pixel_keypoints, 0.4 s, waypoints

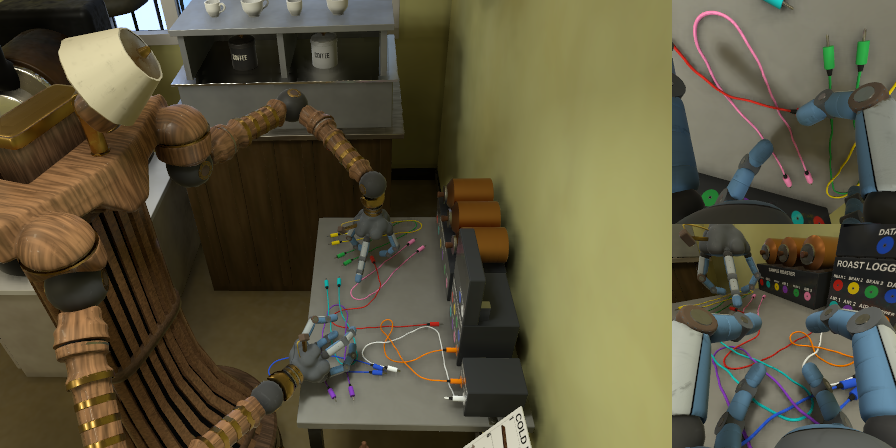R 17 310 1552, 68 -46 58, 53 85 5, 76, tips 0 -48 179, 47 0 179, 0 47 179, -47 0 178. L 123 98 1837, 4 77 64, -93 -21 31, 45, tips 0 32 163, 143 0 160, 0 -32 163, -146 0 157. Base. Camera 1328, -5 -77 -64

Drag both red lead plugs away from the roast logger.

R475700500495639500515685501t500500500i500500500m500500500r500500500 L539507489532545488546550490t500492500i503500498m500508500r500500500 B500500500
